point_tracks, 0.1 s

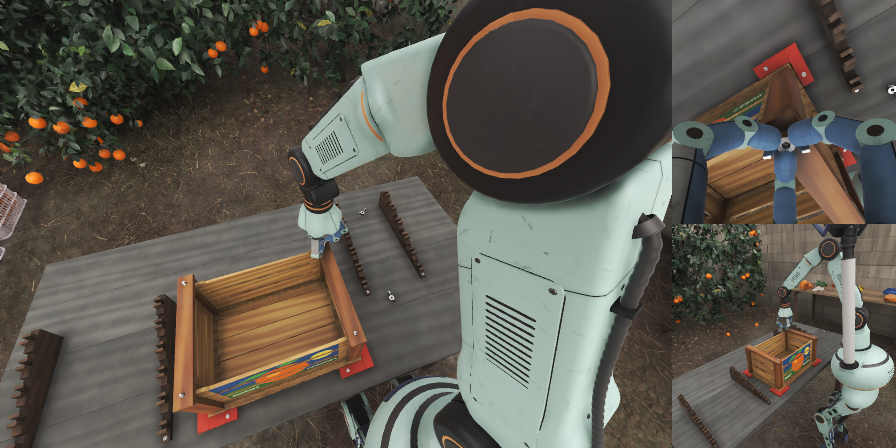R -34 51 644, 0 62 79, 74 53 -42, 9, tips 0 -11 132, 13 5 132, -10 7 132. Base. Head -18 52. Camera 721, 0 -62 -79
0: (318.7, 212.0, 0.550)
1: (316.9, 240.4, 0.651)
2: (325.4, 247.1, 0.638)
3: (0.000, -0.011, 0.132)
4: (0.013, 0.005, 0.132)
5: (-0.010, 0.007, 0.132)
base: (0.000, 0.000, 0.000)
head: (-0.322, 0.905)

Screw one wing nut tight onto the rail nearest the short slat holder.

0: (319.1, 212.0, 0.550)
1: (317.8, 240.6, 0.650)
2: (325.3, 247.0, 0.639)
3: (0.000, 0.005, 0.117)
4: (-0.011, -0.004, 0.110)
5: (0.013, -0.010, 0.108)
head: (-0.321, 0.905)
